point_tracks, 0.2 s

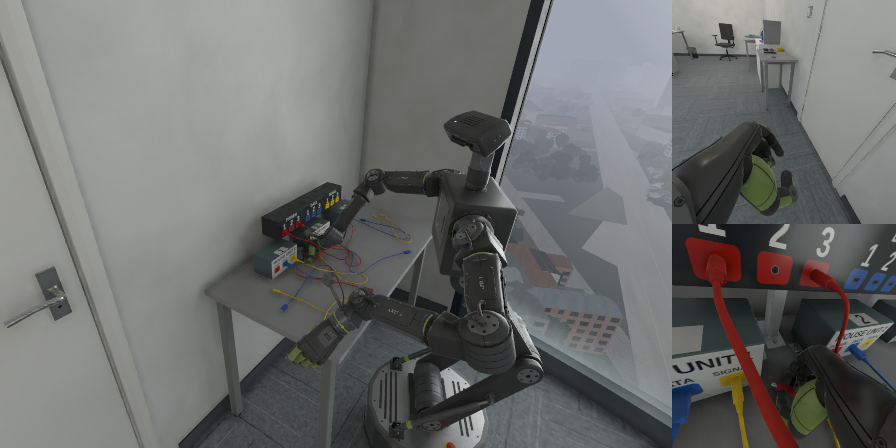R -140 161 1550, -43 85 30, -32 -46 83, 0, tips 18 34 106, 19 55 108, 6 44 69, -10 40 61, -21 40 55. L -107 323 882, -60 51 61, 48 -39 79, 12, tips 17 -28 106, 18 -66 108, 7 -44 74, -10 -41 66, -21 -39 60. Base. Camera 1609, 5 -89 -46
0: (314.7, 236.5, 1.513)
1: (304.2, 260.3, 1.541)
2: (303.1, 257.8, 1.558)
3: (0.018, 0.034, 0.106)
4: (0.019, 0.055, 0.108)
5: (0.006, 0.044, 0.069)
6: (-0.010, 0.040, 0.061)
7: (-0.021, 0.040, 0.055)
10: (319.9, 334.9, 0.808)
11: (296.3, 345.6, 0.894)
12: (289.2, 354.1, 0.869)
13: (0.017, -0.028, 0.106)
14: (0.018, -0.066, 0.108)
15: (0.007, -0.044, 0.074)
16: (-0.010, -0.041, 0.066)
17: (-0.021, -0.039, 0.060)
base: (0.000, 0.000, 0.000)

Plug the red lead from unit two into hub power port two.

0: (315.0, 236.7, 1.513)
1: (304.4, 260.4, 1.540)
2: (303.3, 258.0, 1.557)
3: (0.019, 0.043, 0.102)
4: (0.020, 0.048, 0.103)
5: (0.006, 0.044, 0.066)
6: (-0.010, 0.040, 0.058)
7: (-0.021, 0.041, 0.053)
10: (319.8, 335.0, 0.808)
11: (296.3, 345.7, 0.894)
12: (289.2, 354.1, 0.869)
16: (-0.010, -0.040, 0.065)
